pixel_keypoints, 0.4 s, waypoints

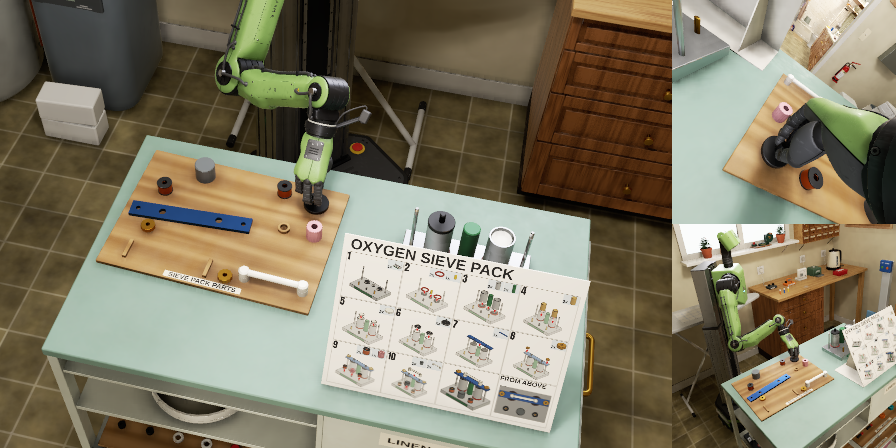R -41 -59 1928, -4 63 78, -30 73 -61, 2, tips 15 39 124, 23 59 126, 6 53 124, -10 40 63. Base. Camera 1500, 4 -63 -78

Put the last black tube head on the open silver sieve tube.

R481396499481451498479459500t501513495i498492497m500495498r500500496 B500500500
